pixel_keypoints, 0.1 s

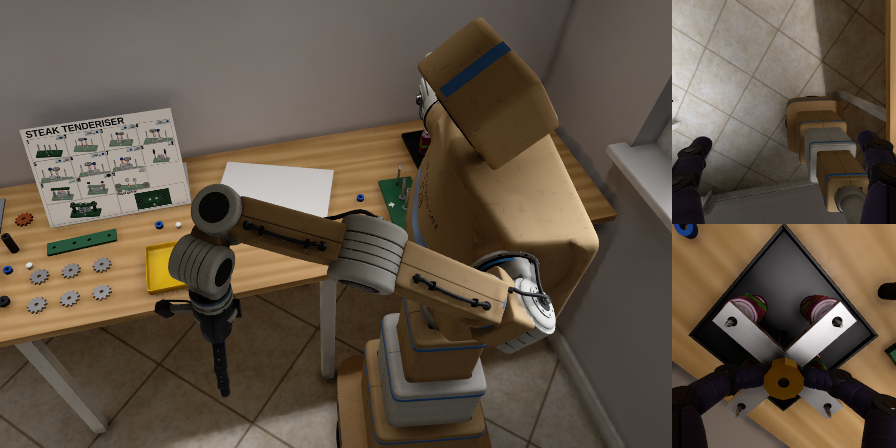R 361 -325 1848, -1 64 77, -54 65 -54, 26, tips 0 -22 129, 0 21 130. L -180 202 928, -1 64 77, -8 -77 63, 126, tips 0 75 146, 0 -74 147. Base. Camera 1336, 1 -64 -77

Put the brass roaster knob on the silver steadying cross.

R614307500612345502604358499t500496500i500503500 L380625500393624500389744500
